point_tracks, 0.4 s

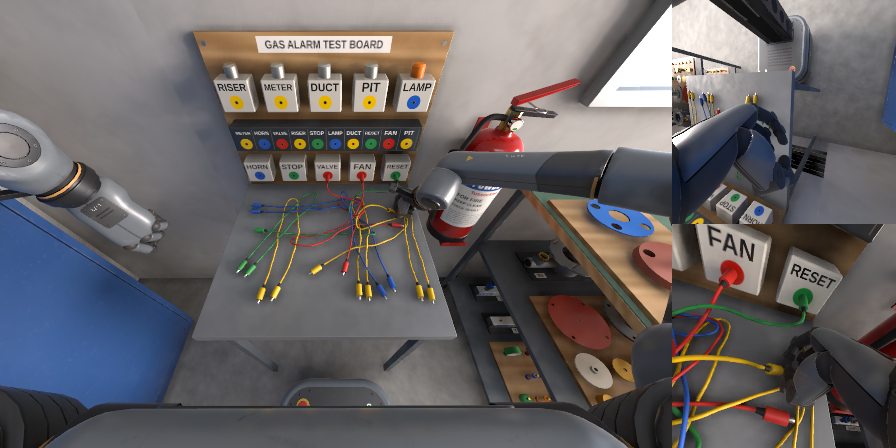R 189 -28 709, -26 63 73, 29 -67 68, 0, tips 17 50 104, 25 59 105, 6 44 71, -13 40 63. L -372 4 437, -31 0 95, -63 -75 -20, 6, tips 17 -30 107, 25 -62 109, 6 -44 75, -13 -40 67. Base. Head 0 50. Camera 1281, 0 -65 -76
0: (414.6, 185.5, 0.621)
1: (394.4, 216.1, 0.702)
2: (395.1, 212.1, 0.715)
3: (0.017, 0.050, 0.104)
4: (0.025, 0.059, 0.105)
5: (0.006, 0.044, 0.071)
6: (-0.013, 0.040, 0.063)
10: (102.5, 226.2, 0.323)
11: (139.0, 220.2, 0.434)
12: (149.9, 230.3, 0.440)
13: (0.017, -0.030, 0.107)
14: (0.025, -0.062, 0.109)
15: (0.006, -0.044, 0.075)
16: (-0.013, -0.040, 0.067)
base: (0.000, 0.000, 0.000)
head: (-0.001, 0.869)

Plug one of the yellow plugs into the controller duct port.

0: (416.6, 176.6, 0.596)
1: (395.7, 209.9, 0.675)
2: (396.3, 205.8, 0.689)
3: (0.020, 0.061, 0.098)
4: (0.024, 0.048, 0.102)
5: (0.006, 0.044, 0.066)
6: (-0.013, 0.040, 0.059)
10: (102.8, 226.0, 0.323)
11: (139.2, 220.1, 0.435)
12: (150.0, 230.2, 0.440)
13: (0.018, -0.029, 0.107)
15: (0.006, -0.044, 0.074)
16: (-0.013, -0.040, 0.066)
